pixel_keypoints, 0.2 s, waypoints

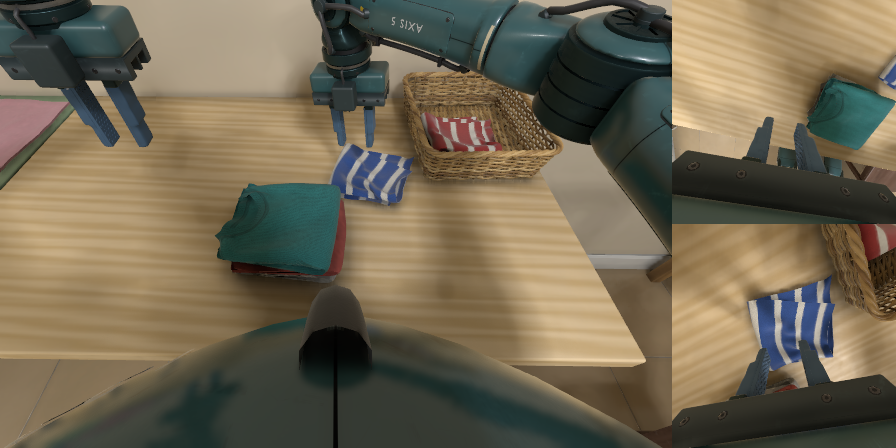R 34 -150 549, 13 64 76, 96 12 -27, 39. L -242 -104 362, -1 62 78, 100 0 1, 29. Base. Head 0 52. Camera 424, 0 -62 -79

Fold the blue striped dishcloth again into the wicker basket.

R499279536492376531524379531 L214185496307365498265364496 E501500
